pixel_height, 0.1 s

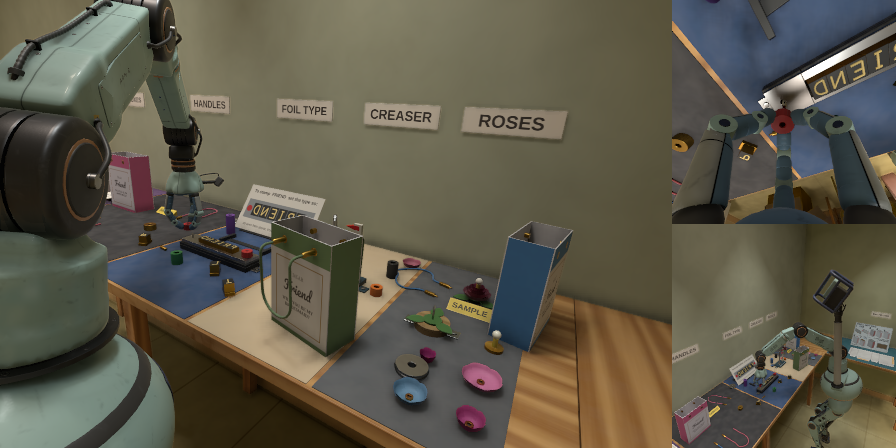R -394 324 942, 0 100 0, -1 0 -100, 19, tips 0 -19 146, 14 9 145, -15 9 145. Base. Camera 396, 2 31 95, 100 -5 0

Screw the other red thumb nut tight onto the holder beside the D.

R189223071500500500485t500519490i478484485m522486486 B500500500
